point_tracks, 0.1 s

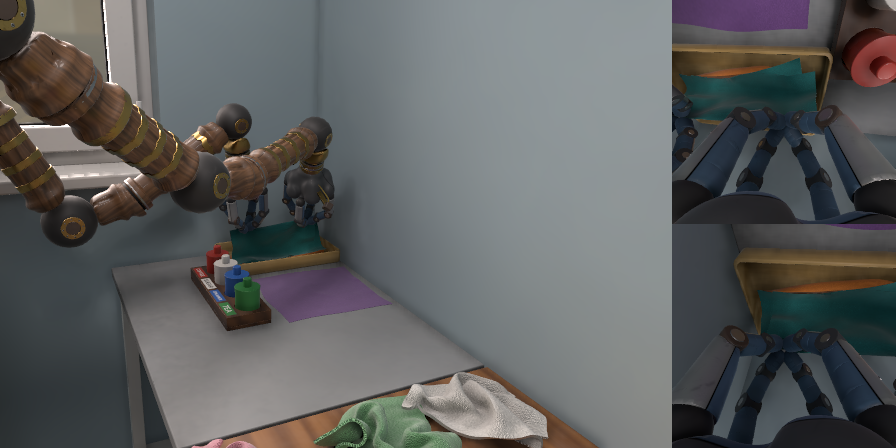R -82 -15 1563, -12 70 71, -93 -32 16, 8, tips 0 -15 175, 13 -2 174, -1 12 174, -12 0 173. L -230 2 1482, 2 85 53, -31 51 -80, 5, tips 0 13 177, 10 1 174, 0 -11 176, -12 0 176. Base. Camera 1341, 3 -95 -30
0: (308.3, 184.3, 1.478)
1: (309.4, 219.0, 1.560)
2: (299.8, 215.7, 1.565)
3: (0.000, -0.015, 0.175)
4: (0.013, -0.002, 0.174)
5: (-0.001, 0.012, 0.174)
6: (-0.012, 0.000, 0.173)
10: (240.2, 182.5, 1.418)
11: (243.0, 226.4, 1.472)
12: (247.2, 221.5, 1.492)
13: (0.000, 0.013, 0.177)
14: (0.010, 0.001, 0.174)
15: (0.000, -0.011, 0.176)
16: (-0.012, 0.000, 0.176)
base: (0.000, 0.000, 0.000)

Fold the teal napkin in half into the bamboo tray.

0: (307.3, 186.6, 1.487)
1: (306.8, 220.0, 1.571)
2: (300.0, 217.7, 1.574)
3: (0.000, -0.014, 0.174)
4: (0.008, 0.000, 0.171)
5: (0.000, 0.008, 0.171)
6: (-0.008, 0.000, 0.171)
10: (239.8, 184.6, 1.429)
11: (242.3, 227.9, 1.484)
12: (245.7, 224.0, 1.500)
13: (0.000, 0.008, 0.173)
14: (0.004, 0.000, 0.171)
15: (0.000, -0.003, 0.171)
16: (-0.003, 0.000, 0.171)
